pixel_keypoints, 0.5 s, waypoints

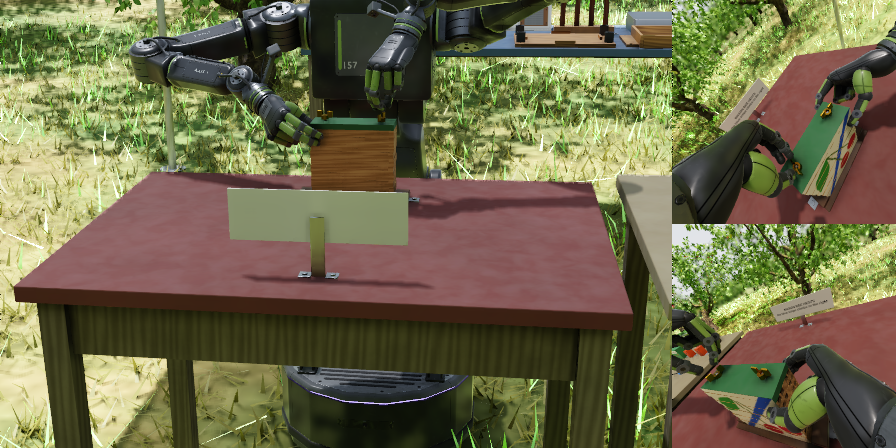R -37 -184 2011, 87 50 1, -16 31 -94, 49, tips 15 14 124, 24 78 125, 8 79 125, -10 43 56, -22 42 51. L 95 -244 1969, 1 94 35, 61 -28 74, 13, tips 15 -33 124, 24 -60 125, 6 -61 125, -10 -40 66, -21 -39 60. Base. Camera 616, -2 -95 -32

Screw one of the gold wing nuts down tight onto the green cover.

R432324500484363497479372504t504536490i497482496m498480494r500500500l501500500 L546230502541316504550323500t500500500i500500500m500500500r499500500l500500500 B500500500
